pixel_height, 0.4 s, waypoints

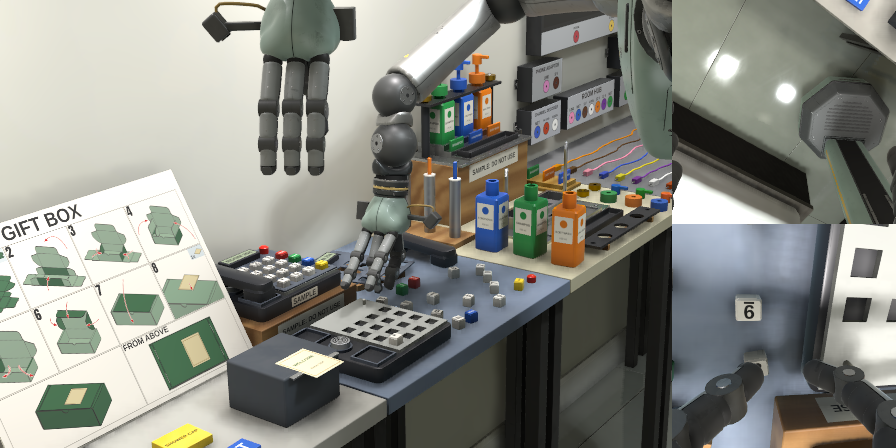R 57 688 1766, -10 98 -18, -46 -20 -86, 24, tips 0 -22 145, 23 102 129, 0 20 146, -23 97 134. L -39 272 1100, 0 100 0, 16 0 99, 126, tips 0 76 145, 23 -74 147, 0 -74 147, -23 -74 147. Base. Camera 743, -1 31 95, 100 3 0

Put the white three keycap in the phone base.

R382281046499498500501t500500500i500500500m500500500r500504496 L306138472500500500500 B500500500
